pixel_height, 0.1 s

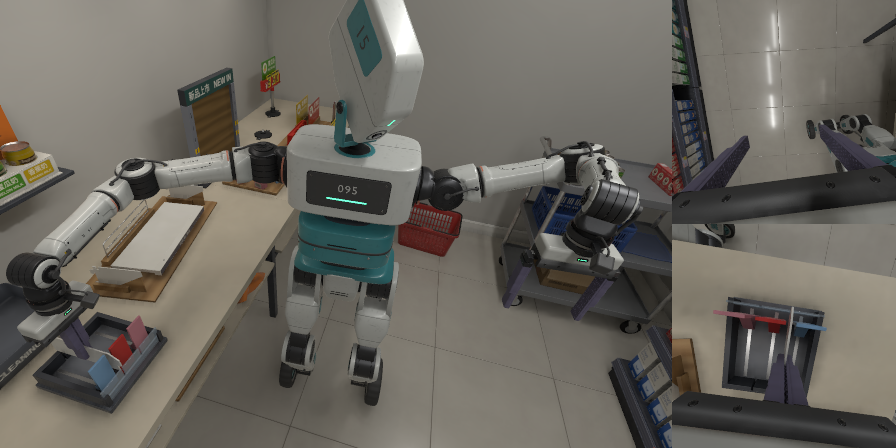R -523 762 470, 0 100 0, -25 0 -97, 2. L 463 545 479, 0 100 0, -99 0 17, 128. Base. Camera 851, 4 60 80, 100 -7 0

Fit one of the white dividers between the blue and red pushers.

R084351089501501500498 L541305306 B500500500
